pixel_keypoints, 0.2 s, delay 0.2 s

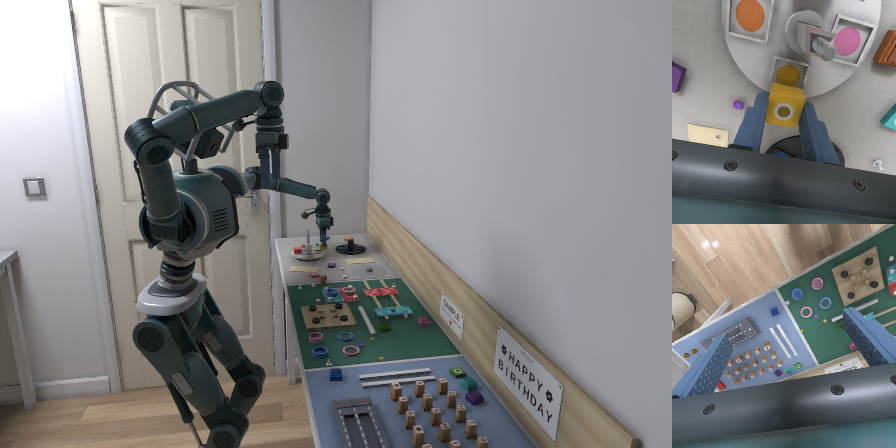R -163 -113 1263, 0 96 28, 8 -27 96, 110. L -57 81 2205, 0 96 28, -18 -28 94, 31. Base. Camera 1551, 0 -96 -27

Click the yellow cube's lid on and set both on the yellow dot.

L482491500481528494482531507 B500500500
